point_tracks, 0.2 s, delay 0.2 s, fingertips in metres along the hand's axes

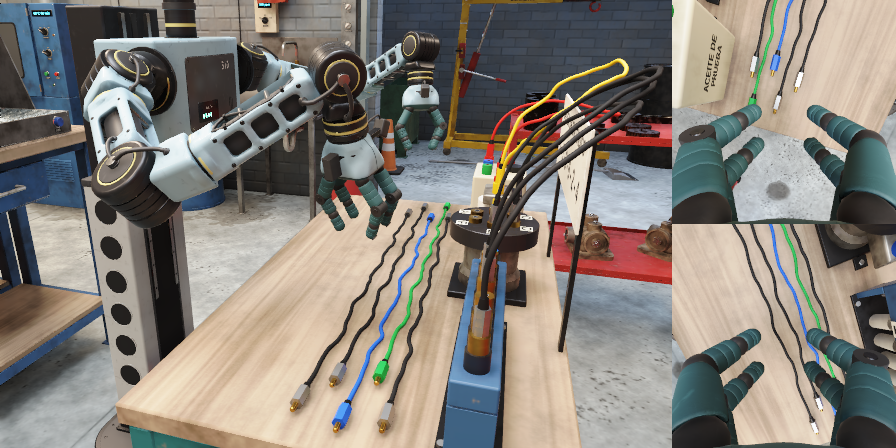R 38 -6 798, 17 84 51, 79 19 -58, 41, tips 19 -29 131, 19 28 131, -19 28 131, -19 -28 131. L 198 -187 1272, 2 99 11, -100 1 4, 41, tips 18 29 131, 19 -28 131, -19 -28 131, -19 28 131. Base. Camera 417, 0 -94 -34
0: (348.0, 143.7, 0.737)
1: (344.2, 214.8, 0.816)
2: (378.0, 222.7, 0.780)
3 thumb: (0.019, -0.029, 0.131)
4 index: (0.019, 0.028, 0.131)
5 middle: (-0.019, 0.028, 0.131)
6 ring: (-0.019, -0.028, 0.131)
10: (419.4, 90.8, 1.258)
11: (406.4, 143.3, 1.273)
12: (432.4, 142.8, 1.270)
13 thumb: (0.018, 0.029, 0.131)
14 index: (0.019, -0.028, 0.131)
15 middle: (-0.019, -0.028, 0.131)
16 ring: (-0.019, 0.028, 0.131)
base: (0.000, 0.000, 0.000)

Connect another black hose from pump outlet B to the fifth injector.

0: (349.7, 167.2, 0.739)
1: (332.5, 243.3, 0.799)
2: (371.7, 249.4, 0.776)
4 index: (0.019, 0.029, 0.131)
5 middle: (-0.019, 0.029, 0.131)
6 ring: (-0.019, -0.029, 0.131)
10: (420.8, 105.3, 1.287)
11: (405.7, 155.0, 1.327)
12: (430.8, 156.2, 1.314)
14 index: (0.019, -0.029, 0.131)
15 middle: (-0.019, -0.029, 0.131)
16 ring: (-0.019, 0.029, 0.131)
